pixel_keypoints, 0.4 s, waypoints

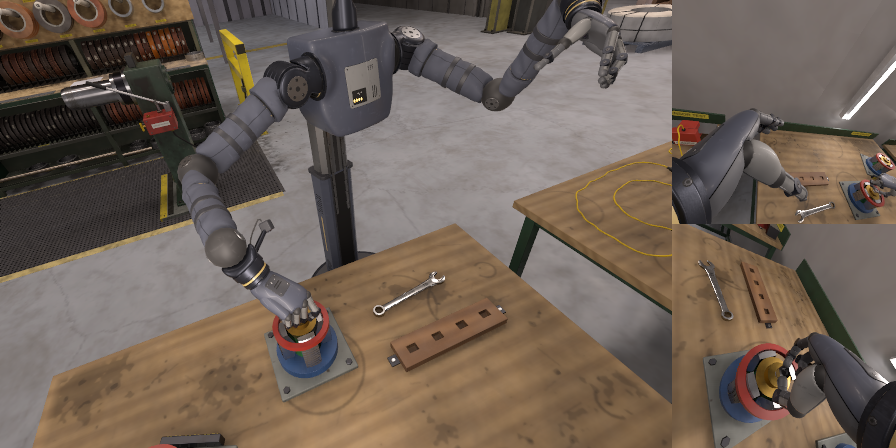R -81 201 695, 10 77 63, 92 17 -35, 6, tips 18 32 106, 19 62 108, 6 45 62, -10 43 56, -22 42 51. L 450 -299 624, -60 80 6, -55 -46 69, 96, tips 15 12 123, 21 -106 124, 4 -106 125, -13 -107 122, -28 -104 102. Camera 722, -10 -77 -63

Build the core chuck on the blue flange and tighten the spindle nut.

R451582498455635500468641497t500497501i500503500m500500500r500500500l501499500 L772190501
